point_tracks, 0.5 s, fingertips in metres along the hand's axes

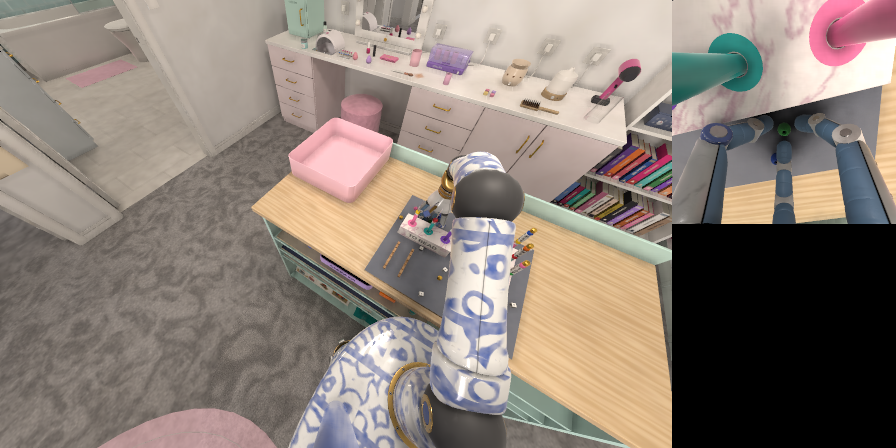R 358 -16 842, 1 56 83, -19 -81 55, 29, tips 0 -22 146, 19 11 147, -19 11 147. Base. Camera 716, 0 -56 -83
0: (442.7, 197.9, 0.743)
1: (433.0, 224.0, 0.829)
2: (427.5, 213.7, 0.856)
3 thumb: (0.000, -0.022, 0.146)
4 index: (0.019, 0.011, 0.147)
5 middle: (-0.019, 0.011, 0.147)
base: (0.000, 0.000, 0.000)

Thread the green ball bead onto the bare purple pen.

0: (442.5, 198.1, 0.744)
1: (432.2, 223.1, 0.833)
2: (427.9, 214.9, 0.854)
3 thumb: (0.000, -0.018, 0.147)
4 index: (0.014, 0.008, 0.147)
5 middle: (-0.014, 0.008, 0.147)
